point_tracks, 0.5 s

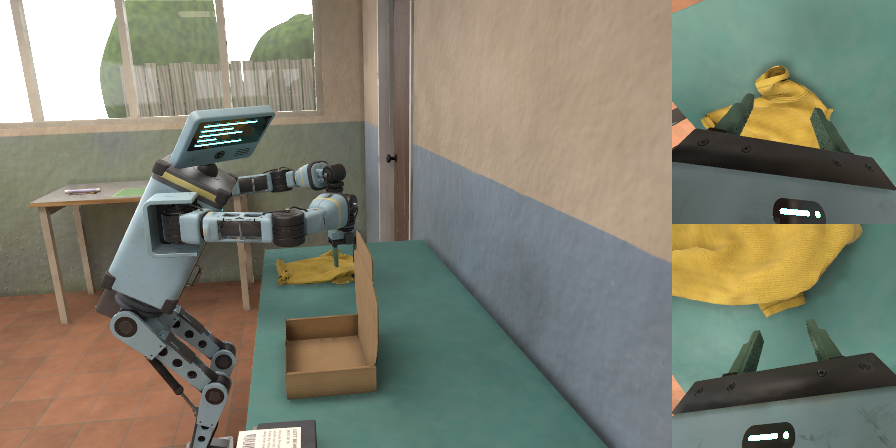R 35 132 1779, 3 96 28, 93 -12 34, 61. L -1 2 2036, 3 96 28, 92 8 -38, 80. Base. Camera 693, -3 -96 -27
0: (344.2, 227.7, 1.745)
1: (334.1, 262.4, 1.765)
2: (355.7, 258.9, 1.793)
10: (333.8, 194.3, 2.003)
11: (346.4, 224.6, 2.017)
12: (323.4, 222.6, 2.055)
base: (0.000, 0.000, 0.000)

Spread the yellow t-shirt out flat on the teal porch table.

0: (343.9, 228.5, 1.762)
1: (337.2, 262.5, 1.783)
2: (352.4, 259.6, 1.807)
10: (332.9, 200.7, 2.018)
11: (343.7, 229.6, 2.046)
12: (324.2, 229.6, 2.055)
